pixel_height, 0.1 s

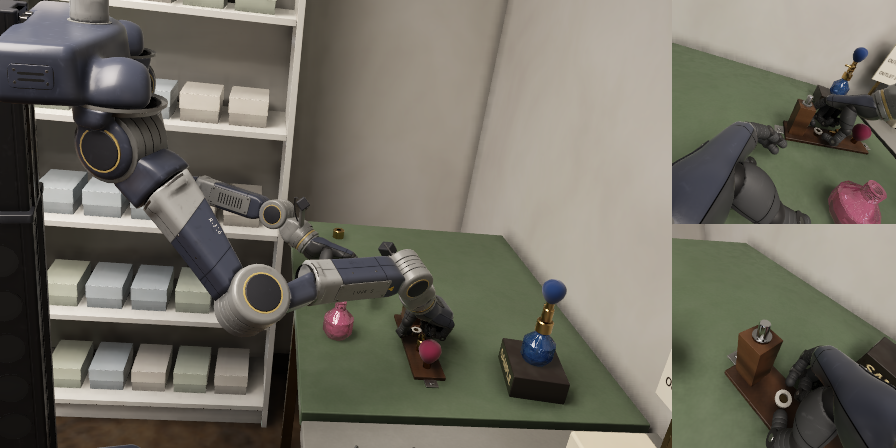R 243 686 1125, -16 95 27, 87 0 49, 18, tips 17 24 107, 17 70 107, 6 43 74, -10 40 66, -22 39 60. L 97 653 1213, 26 57 -78, -95 0 -32, 84, tips 15 3 124, 24 -96 125, 7 -96 125, -10 -40 66, -22 -39 60. Base. Camera 697, 4 38 92, 99 -11 0

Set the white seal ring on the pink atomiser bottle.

R415333011500500500501t500500500i500501500m499500500r499500500l500500499 L341284057500500500502t500501500i500499500m500499500r500500500l500500500 B500500500
